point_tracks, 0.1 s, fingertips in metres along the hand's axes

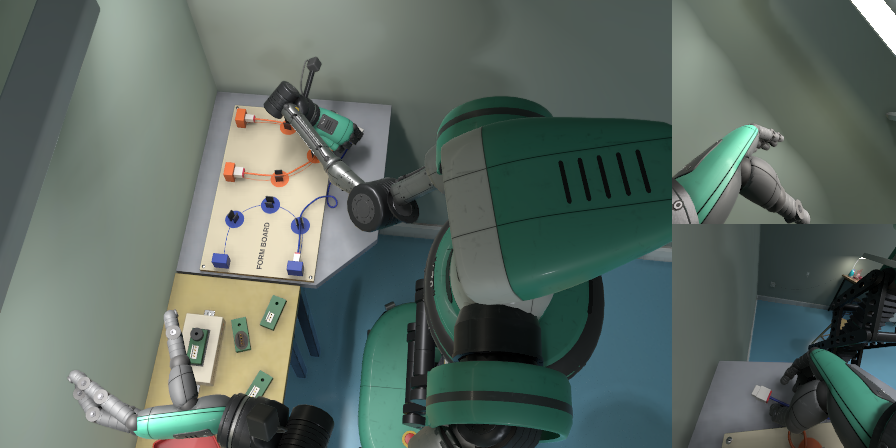R 28 -217 1609, 24 6 97, 85 46 -25, 18, tips 15 23 124, 15 70 126, 7 43 74, -10 40 66, -22 39 59. L -233 141 757, -58 -74 34, 81 -54 20, 96, tips 15 12 123, 21 -106 124, 4 -106 125, -13 -107 122, -28 -104 102. Base. Camera 1440, -4 -40 -91
0: (334.6, 120.7, 1.493)
1: (340.1, 127.8, 1.614)
2: (354.1, 134.7, 1.605)
3 thumb: (0.015, 0.023, 0.124)
4 index: (0.015, 0.070, 0.126)
5 middle: (0.007, 0.043, 0.074)
6 ring: (-0.010, 0.040, 0.066)
7 little: (-0.022, 0.039, 0.059)
10: (179.9, 441.3, 0.717)
11: (170.7, 319.6, 0.769)
12: (79.2, 380.3, 0.746)
13 thumb: (0.015, 0.012, 0.123)
14 index: (0.021, -0.106, 0.124)
15 middle: (0.004, -0.106, 0.125)
16 ring: (-0.013, -0.107, 0.122)
17 little: (-0.028, -0.104, 0.102)
base: (0.000, 0.000, 0.000)

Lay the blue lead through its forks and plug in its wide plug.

0: (339.7, 120.0, 1.512)
1: (344.7, 127.0, 1.633)
2: (358.6, 133.9, 1.623)
4 index: (0.015, 0.070, 0.125)
5 middle: (0.006, 0.043, 0.074)
7 little: (-0.021, 0.039, 0.059)
10: (180.2, 440.9, 0.717)
11: (171.0, 319.2, 0.769)
12: (79.4, 379.9, 0.746)
